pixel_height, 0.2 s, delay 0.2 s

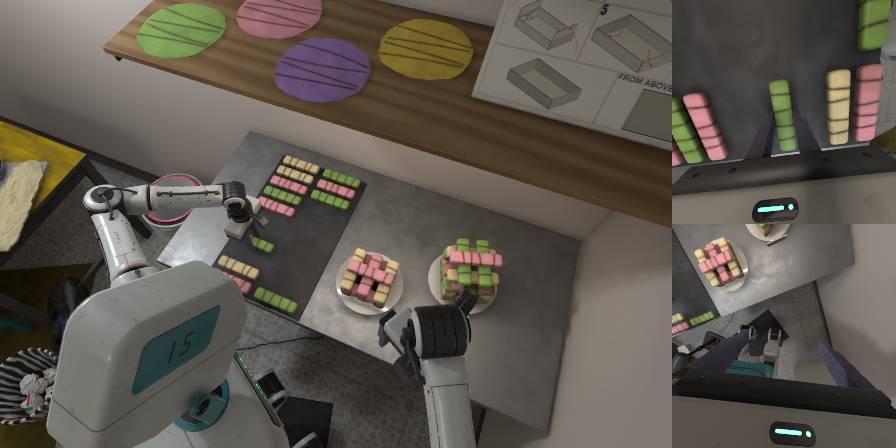R 108 763 142, 0 100 0, 60 0 -80, 128. L -297 1151 613, 0 100 0, -42 0 -91, 32. Base. Camera 1175, -3 86 50, 100 3 0

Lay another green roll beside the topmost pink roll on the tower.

R410371412 L257235070500500500499 B500500500
